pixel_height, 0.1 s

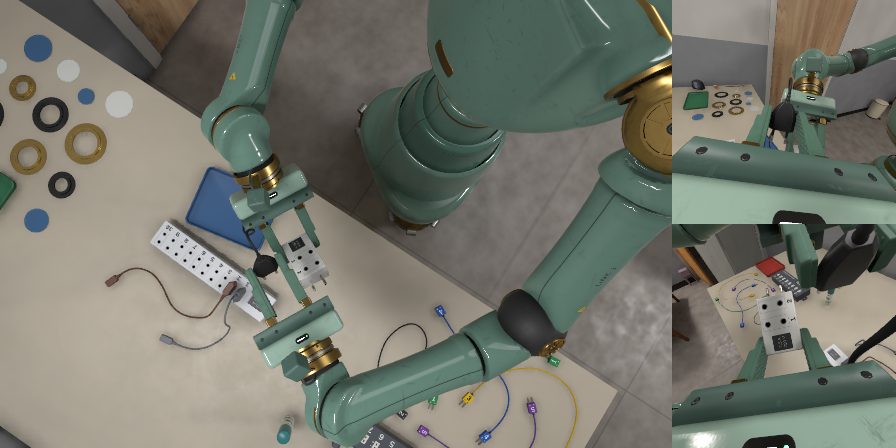R -56 745 27, 38 53 -76, -87 -8 -48, 44. L -93 659 -7, -49 13 86, 87 8 48, 34. Camera 994, 0 100 9, 100 0 0

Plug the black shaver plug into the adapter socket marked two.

R297246249500500500490 L266269336500500500490
